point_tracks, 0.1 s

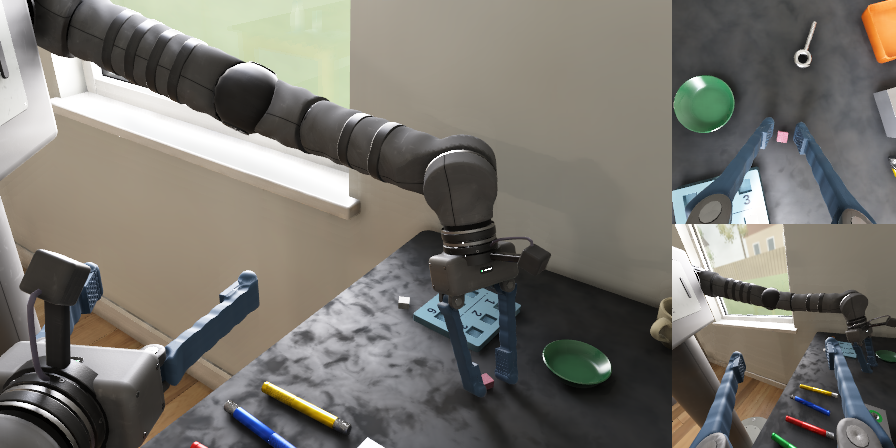R -141 54 507, 15 -37 92, 99 4 -15, 124. L 190 188 751, 18 97 14, -89 22 -39, 32. Camera 553, 0 -87 -49
0: (90.7, 373.8, 0.397)
1: (85.6, 283.0, 0.518)
2: (249.3, 292.9, 0.496)
10: (475.1, 281.7, 0.734)
11: (471.9, 381.9, 0.741)
12: (505.6, 368.6, 0.761)

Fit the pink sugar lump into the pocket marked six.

10: (475.2, 282.0, 0.733)
11: (478.4, 379.4, 0.745)
12: (499.2, 371.1, 0.757)
